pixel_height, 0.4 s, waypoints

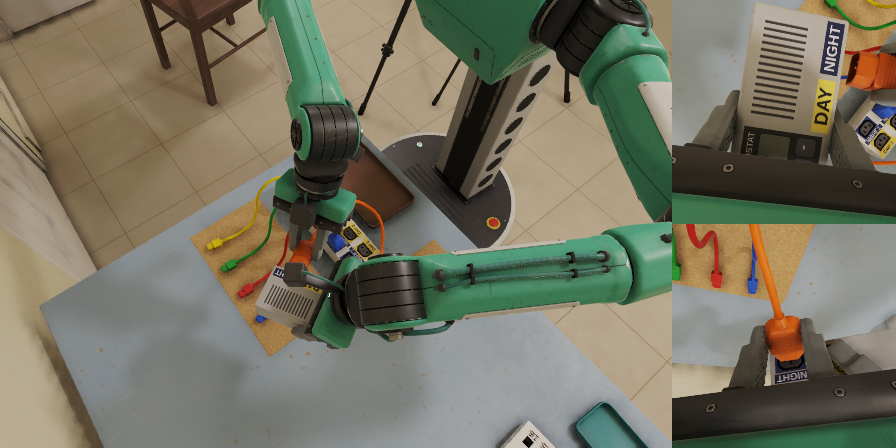R -51 651 305, -17 92 -35, 90 0 -44, 29. L -40 654 206, -47 86 19, 38 0 92, 70. Camera 854, 0 88 47, 100 1 0

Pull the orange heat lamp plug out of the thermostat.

R310235203500500500491 L311307200500501501490
